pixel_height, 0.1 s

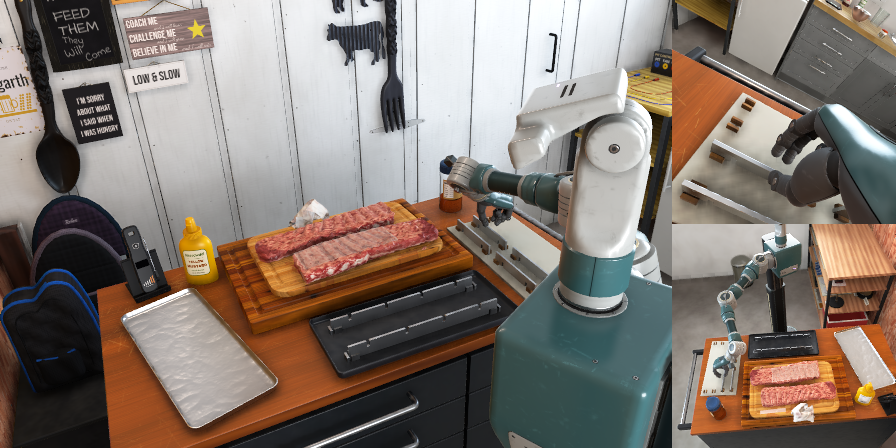R 359 767 1352, 0 98 21, 94 -7 33, 14, tips 15 32 124, 24 61 125, 6 61 125, -10 41 66, -22 40 59. Base. Camera 826, -4 48 88, 100 8 0

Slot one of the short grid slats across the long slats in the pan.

R490222051499500499499t500499500m500500500r500500499l500500500 B500500500
